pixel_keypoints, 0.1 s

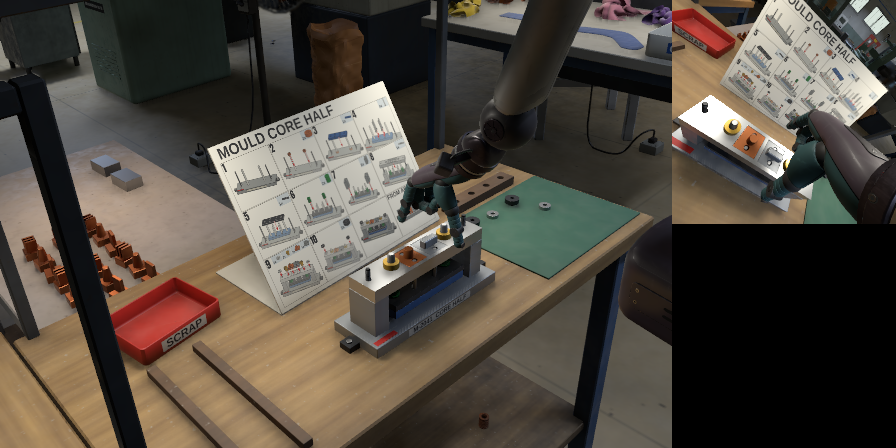R 150 6 1099, 2 86 50, -70 -34 62, 71, tips 15 -12 123, 15 104 124, 6 44 75, -10 40 66, -22 39 60. Base. Camera 702, -6 -86 -50

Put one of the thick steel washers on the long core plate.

R596397498612512501573486495t500515501i500491501m500500500r500500499l500500500 B500500500
